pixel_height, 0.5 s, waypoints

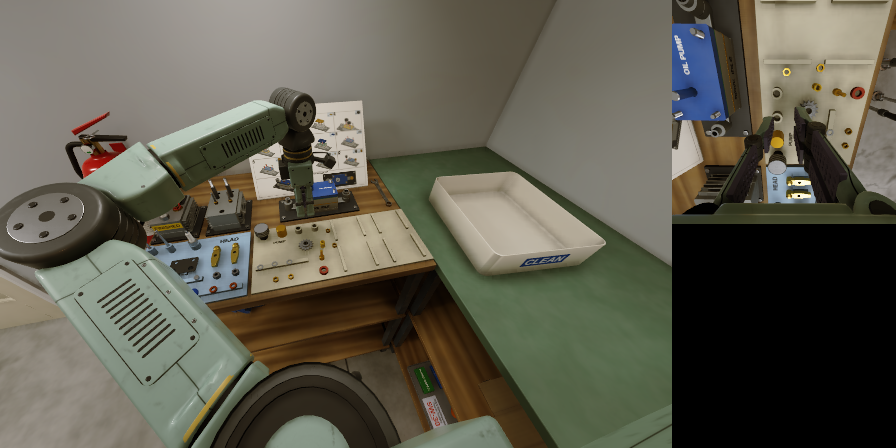R -85 392 468, 0 100 1, 22 1 -98, 26. Camera 511, 0 70 71, 100 0 0

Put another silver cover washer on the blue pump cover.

R286248069499500500500
